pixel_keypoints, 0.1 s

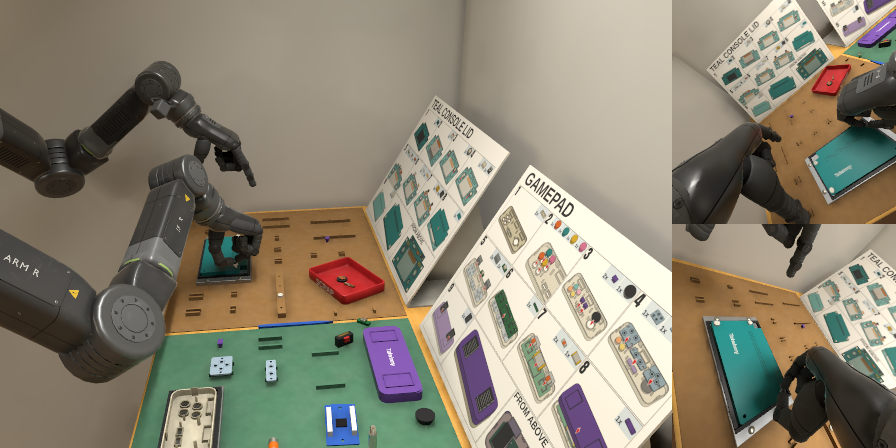R -181 76 1103, 1 91 41, 72 -29 63, 0, tips 17 34 107, 19 54 108, 7 45 63, -10 43 56, -22 42 51. L -225 -83 1200, 1 91 41, -100 4 -6, 72, tips 15 12 123, 16 -106 123, 7 -43 75, -10 -41 66, -21 -38 59. Base. Camera 538, -1 -91 -41

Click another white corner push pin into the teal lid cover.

R396474502t500506497i501495497m500500500r500500500l501499500 L381348500365438500408435500t500500500i500499500m500500500r500500500l500500499 B500500500
